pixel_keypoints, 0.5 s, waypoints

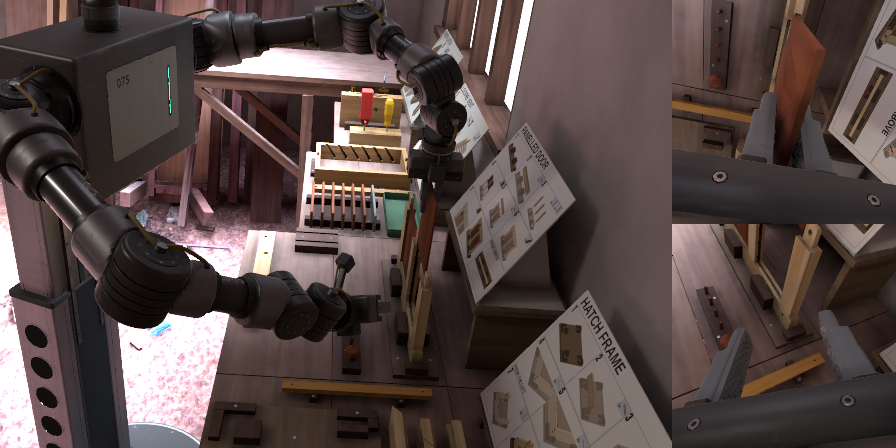R 63 157 1307, 45 7 89, 89 -10 -45, 56. L 197 -37 1487, -8 87 49, 100 7 3, 14. Base. Camera 1015, 7 -87 -49

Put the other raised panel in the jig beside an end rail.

R504627500 L598406505595483505585482505 B500500500
